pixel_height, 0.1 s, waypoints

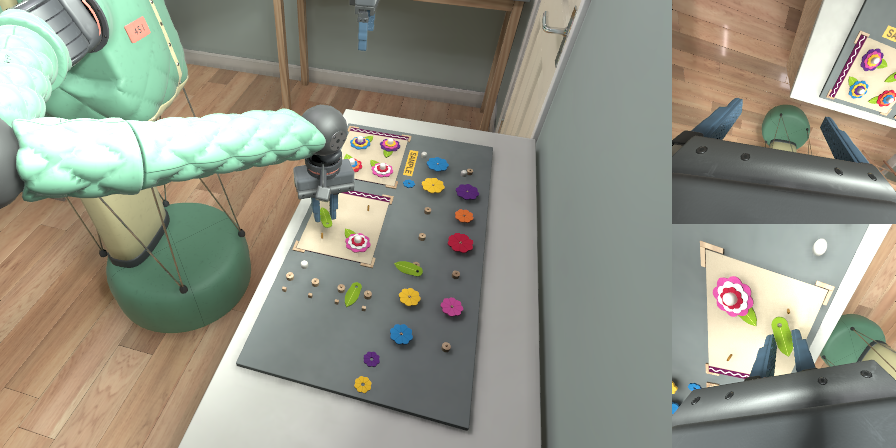R -21 684 684, 1 100 0, -97 1 -23, 23. L 81 531 1192, 0 100 0, -21 0 -98, 110. Camera 739, 0 72 69, 100 0 0

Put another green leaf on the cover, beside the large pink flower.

R324212055500500500499 L365034209500500500500
